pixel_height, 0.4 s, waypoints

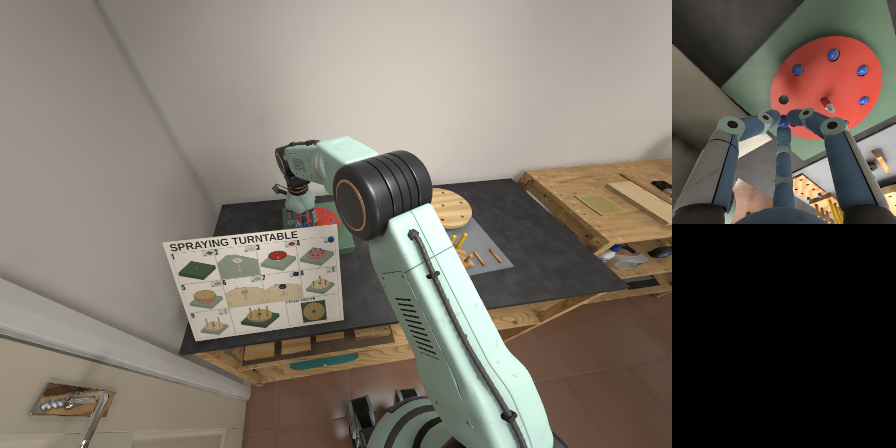R -110 569 513, 0 100 1, 85 -1 53, 10, tips 0 -13 146, 11 6 146, -12 7 146. Base. Camera 692, 0 74 67, 100 0 0

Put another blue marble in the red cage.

R304229088500500500490t500508496i490494495m512494494 B500500500
